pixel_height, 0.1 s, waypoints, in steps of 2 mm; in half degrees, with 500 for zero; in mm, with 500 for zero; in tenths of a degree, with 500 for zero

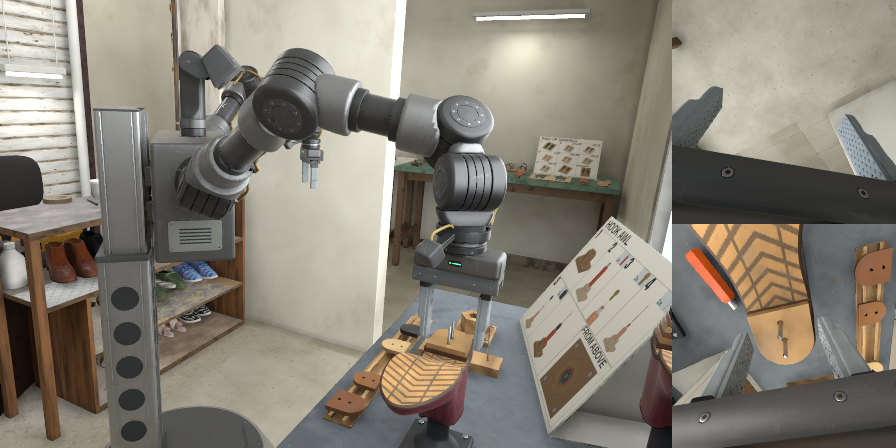R 172 304 616, 0 100 0, -89 0 45, 63. L -82 293 1717, 0 100 0, -29 0 96, 110. Base. Camera 1281, 1 25 97, 100 -4 0

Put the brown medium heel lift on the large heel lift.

R442304507500500500500 L308181494 B500500501
